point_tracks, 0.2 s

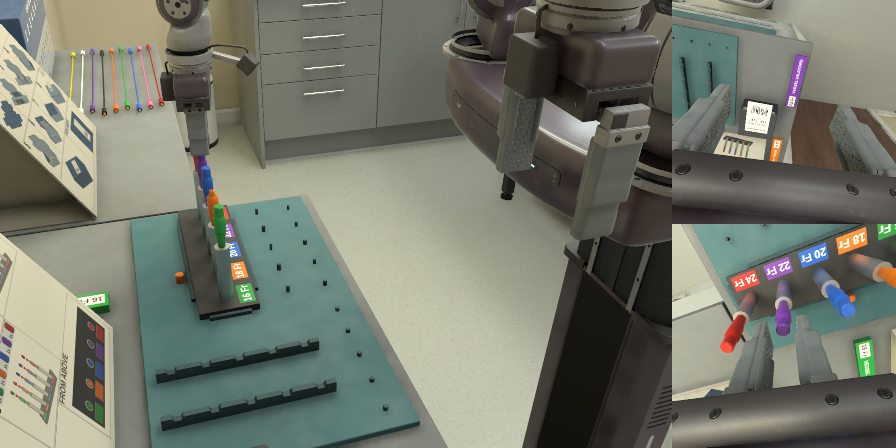R -217 -129 1034, -1 84 54, 15 53 -83, 25. L 162 -29 492, -1 85 53, 30 51 -81, 94. Base. Camera 644, 1 -84 -54
0: (190.3, 68.8, 0.970)
1: (199.0, 136.1, 1.053)
2: (198.4, 148.2, 1.016)
10: (583.7, 24.0, 0.428)
11: (597.2, 222.8, 0.446)
12: (511.0, 152.7, 0.538)
base: (0.000, 0.000, 0.000)

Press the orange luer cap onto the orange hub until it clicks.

0: (186.9, 61.8, 0.957)
1: (198.2, 130.5, 1.040)
2: (193.2, 142.6, 1.002)
10: (584.5, 24.1, 0.428)
11: (597.7, 223.0, 0.446)
12: (511.5, 152.7, 0.538)
